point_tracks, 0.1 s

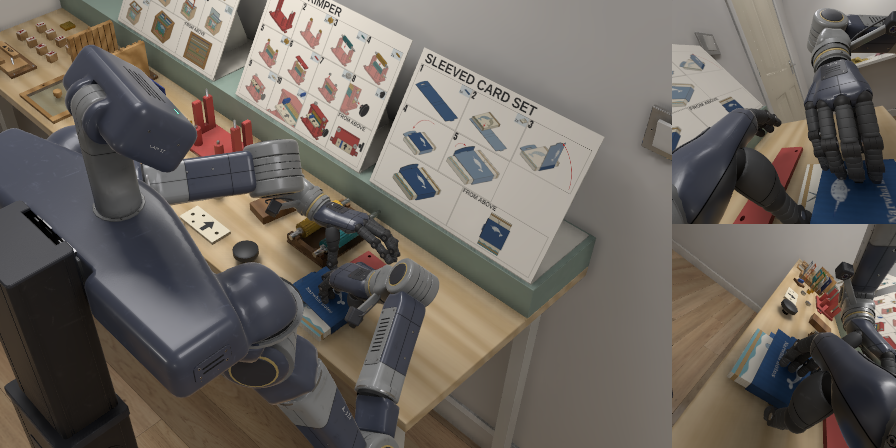R 8 161 1620, -15 61 78, -68 -64 37, 56, tips 15 12 124, 21 82 125, 4 82 126, -13 83 122, -28 84 109. L 50 81 1668, 35 93 13, -81 23 55, 96, tips 15 18 120, 21 -112 121, 4 -112 122, -13 -113 119, -29 -110 98. Base. Camera 2067, -1 -74 -67
0: (349.8, 272.2, 1.527)
1: (353.0, 321.9, 1.606)
2: (325.8, 294.9, 1.634)
3: (0.015, 0.012, 0.124)
4: (0.021, 0.082, 0.125)
5: (0.004, 0.082, 0.126)
6: (-0.013, 0.083, 0.122)
7: (-0.028, 0.084, 0.109)
10: (339.3, 207.5, 1.652)
11: (336.9, 270.8, 1.700)
12: (386.0, 258.9, 1.636)
13: (0.015, 0.018, 0.120)
14: (0.021, -0.112, 0.121)
15: (0.004, -0.112, 0.122)
16: (-0.013, -0.113, 0.119)
17: (-0.029, -0.110, 0.098)
base: (0.000, 0.000, 0.000)

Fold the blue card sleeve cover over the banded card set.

0: (345.0, 270.4, 1.536)
1: (350.7, 321.0, 1.612)
2: (323.4, 295.2, 1.642)
3: (0.015, 0.011, 0.124)
5: (0.004, 0.082, 0.125)
6: (-0.012, 0.082, 0.122)
7: (-0.027, 0.085, 0.109)
10: (339.1, 208.0, 1.653)
11: (337.0, 271.3, 1.701)
12: (386.0, 259.2, 1.637)
13: (0.014, 0.018, 0.120)
17: (-0.029, -0.109, 0.099)
